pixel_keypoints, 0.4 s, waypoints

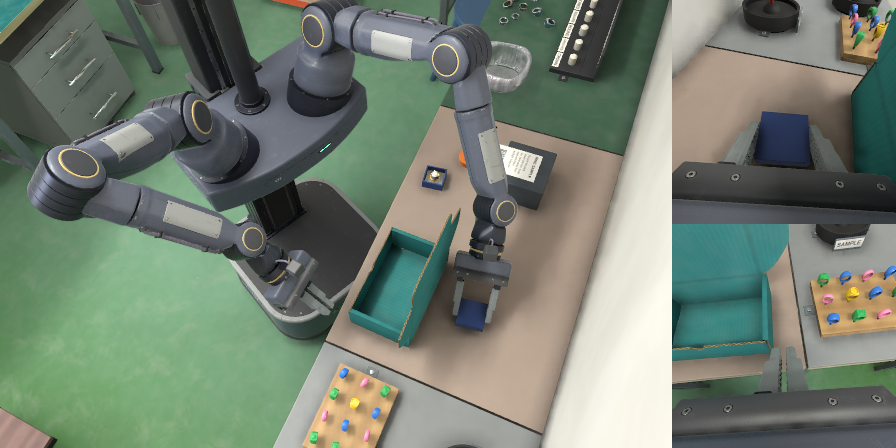R -22 166 1150, 67 60 43, -45 80 -40, 6. L 283 185 1191, -17 97 15, -95 -20 23, 56. Base. Camera 1179, -10 -50 -86

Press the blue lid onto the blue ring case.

R446571500492611501484632499 L647538477618616478652628479 B500500499
